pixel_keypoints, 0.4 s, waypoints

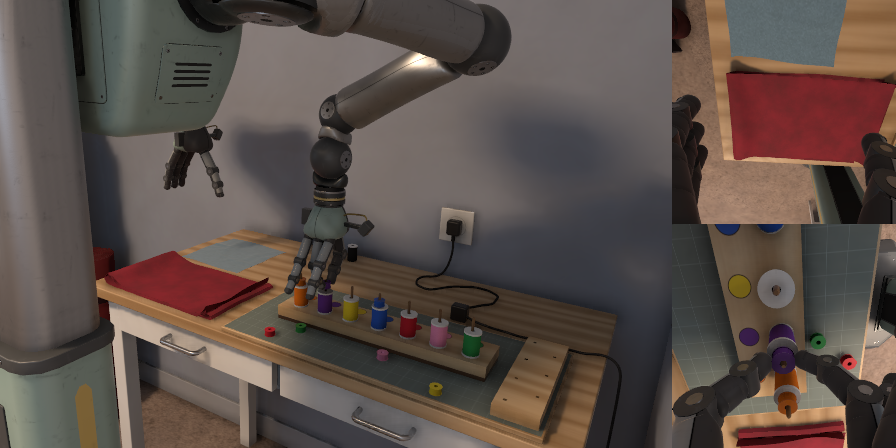R -18 105 1042, -4 97 24, -52 19 -84, 17, tips 0 -19 145, 23 90 139, 0 16 147, -23 91 139. L -336 -91 1298, -3 96 28, 85 17 -50, 126, tips 0 76 145, 23 -74 147, 0 -74 147, -23 -74 147. Base. Camera 501, 3 -96 -28

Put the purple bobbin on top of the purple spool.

R492496502491583496486588508t500502500i500500500m500495499r500504497 L358367500 B500500500
